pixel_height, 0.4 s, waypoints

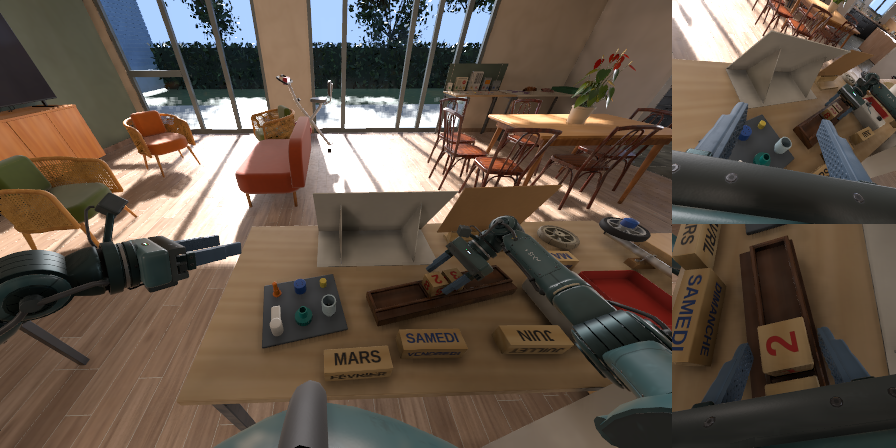R 289 507 409, -69 70 -17, -22 1 97, 68. L -207 279 302, 63 35 69, 77 -29 -56, 73. Base. Camera 584, 0 61 79, 100 0 0

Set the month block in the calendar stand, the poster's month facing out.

R431272122500503496505 L221244306500500500500 B500500500
